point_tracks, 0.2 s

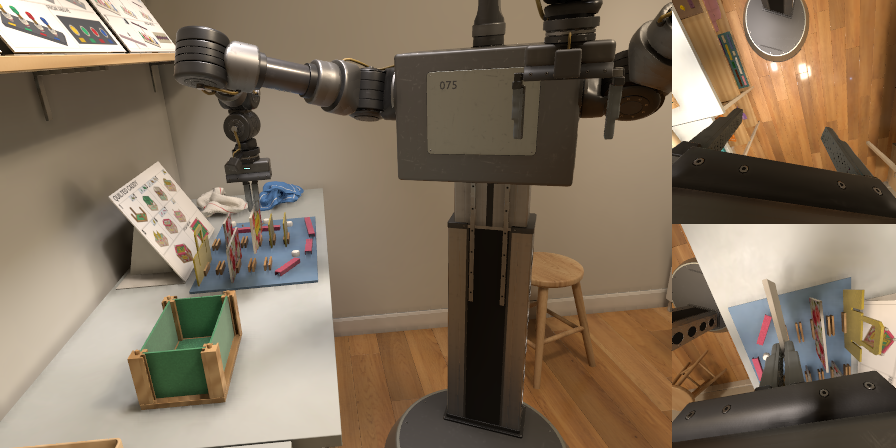R -215 -46 1250, 8 94 34, -100 9 -2, 5. L 332 -138 703, 8 94 34, 91 8 -41, 110. Base. Camera 576, -8 -94 -34
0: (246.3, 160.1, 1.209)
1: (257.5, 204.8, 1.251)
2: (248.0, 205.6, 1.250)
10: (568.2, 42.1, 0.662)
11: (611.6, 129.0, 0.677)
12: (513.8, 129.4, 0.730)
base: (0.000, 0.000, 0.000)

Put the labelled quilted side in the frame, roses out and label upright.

0: (239.1, 163.1, 1.152)
1: (250.1, 209.9, 1.194)
2: (242.0, 210.6, 1.193)
10: (569.1, 42.3, 0.662)
11: (612.3, 129.3, 0.676)
12: (514.5, 129.6, 0.729)
